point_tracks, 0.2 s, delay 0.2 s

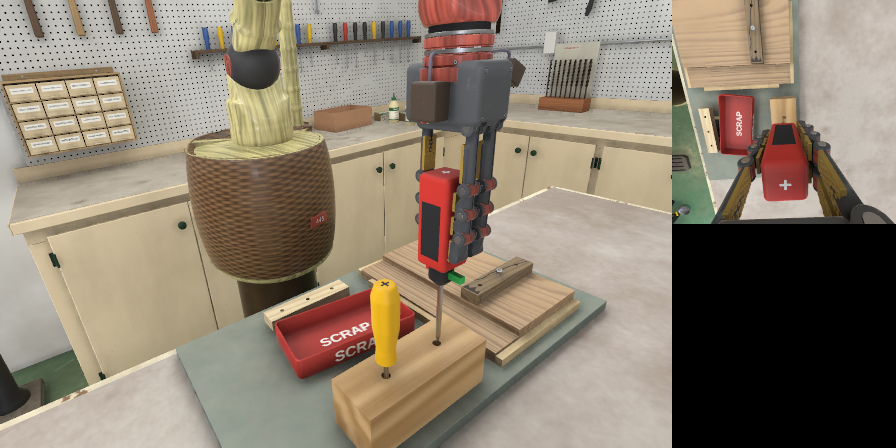R 125 10 441, 5 93 37, 57 28 -78, 41. Base. Camera 435, -7 -91 -41
0: (452.3, 123.1, 0.397)
1: (425.5, 224.3, 0.465)
2: (468.2, 240.4, 0.418)
base: (0.000, 0.000, 0.000)

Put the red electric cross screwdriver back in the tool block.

0: (449.9, 168.5, 0.415)
1: (427.3, 261.0, 0.479)
2: (461.9, 277.3, 0.439)
